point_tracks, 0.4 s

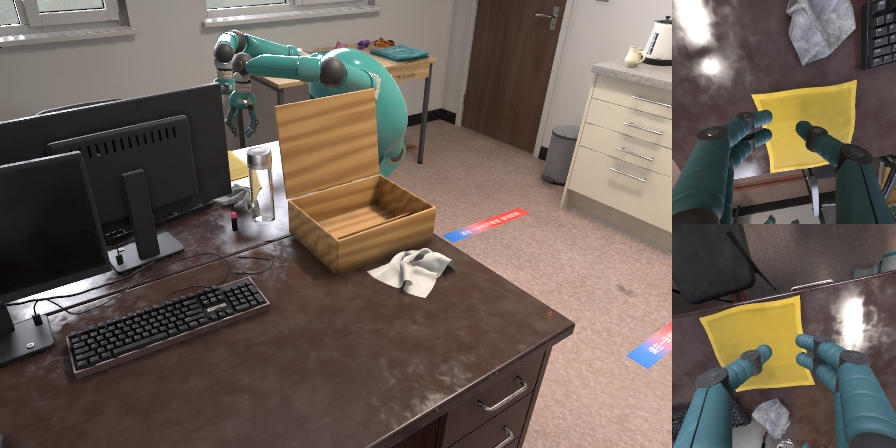R -426 -412 1953, -9 88 47, 90 -13 42, 26, tips 0 -22 146, 12 21 147, -12 21 147. L -331 -323 1798, -9 88 46, -90 12 -42, 25, tips 0 22 146, 12 -21 147, -12 -21 147. Base. Camera 810, 1 -86 -51
0: (223.3, 83.7, 1.897)
1: (217.7, 115.5, 1.944)
2: (229.6, 115.0, 1.963)
3: (0.000, -0.022, 0.146)
4: (0.012, 0.021, 0.147)
5: (-0.012, 0.021, 0.147)
10: (241.2, 97.3, 1.743)
11: (234.5, 131.6, 1.788)
12: (247.1, 131.0, 1.807)
13: (0.000, 0.022, 0.146)
14: (0.012, -0.021, 0.147)
15: (-0.012, -0.021, 0.147)
base: (0.000, 0.000, 0.000)

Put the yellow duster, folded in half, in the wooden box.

0: (207.8, 95.4, 1.897)
1: (204.3, 127.2, 1.945)
2: (215.9, 125.8, 1.966)
4: (0.012, 0.020, 0.147)
5: (-0.012, 0.020, 0.147)
10: (228.8, 109.5, 1.748)
11: (224.1, 143.7, 1.795)
12: (236.4, 142.1, 1.816)
13: (0.000, 0.021, 0.146)
14: (0.012, -0.020, 0.147)
